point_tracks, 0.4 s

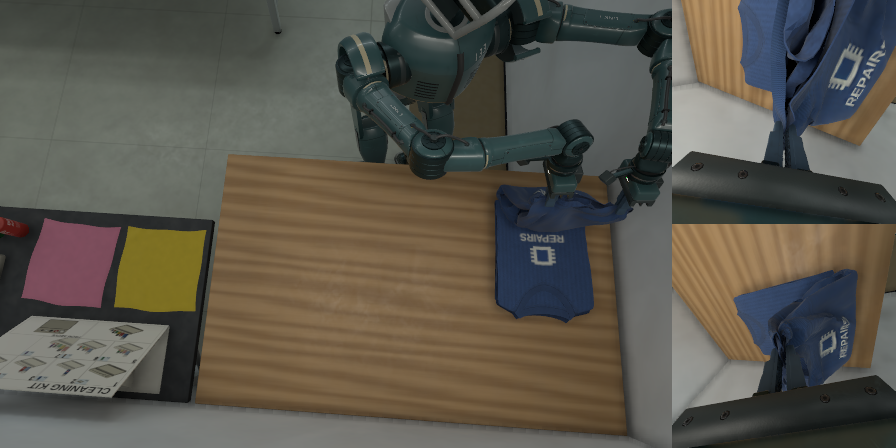R 539 -61 1014, 19 58 79, 13 -82 56, 7. L 723 -41 1021, 14 60 79, 12 -80 58, 5. Base. Camera 2018, -1 -22 -98
0: (560.8, 166.0, 0.919)
1: (549.5, 203.1, 1.006)
2: (547.6, 194.6, 1.022)
10: (640.9, 174.2, 0.926)
11: (617.7, 203.1, 1.029)
12: (620.6, 210.7, 1.014)
base: (0.000, 0.000, 0.000)

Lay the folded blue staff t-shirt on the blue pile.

0: (560.1, 169.2, 0.921)
1: (548.8, 205.5, 1.009)
2: (547.2, 197.9, 1.023)
10: (640.6, 177.0, 0.929)
11: (617.4, 206.1, 1.030)
12: (619.7, 212.2, 1.018)
